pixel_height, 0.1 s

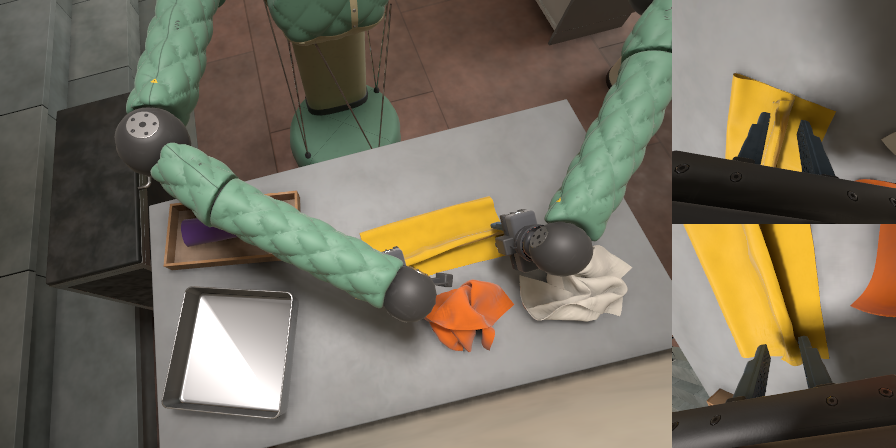R 32 793 190, -12 90 42, 24 44 -87, 34. L 279 792 258, -12 90 42, 24 44 -87, 33. Base. Camera 830, -9 93 35, 99 10 0

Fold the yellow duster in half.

R388270056487500496500 L504236056487500496500 B500500500
